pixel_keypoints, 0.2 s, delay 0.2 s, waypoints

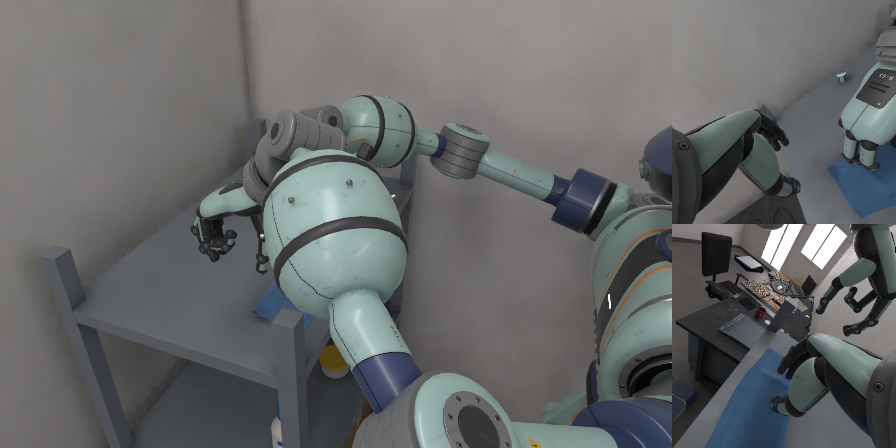R -53 59 814, 0 85 52, -37 48 -79, 35, tips 15 22 124, 24 72 126, 6 72 125, -10 40 66. L -129 44 673, -5 84 54, 91 27 -33, 53, tips 15 -13 125, 24 -80 125, 6 -81 125, -10 -40 66. Camera 911, 0 -85 -52

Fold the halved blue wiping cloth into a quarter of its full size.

R464472514475552515459583511t500498500i500503500m500503500r500500500 L397428500424558501382536499t500500500i500500500m500500500r500500500
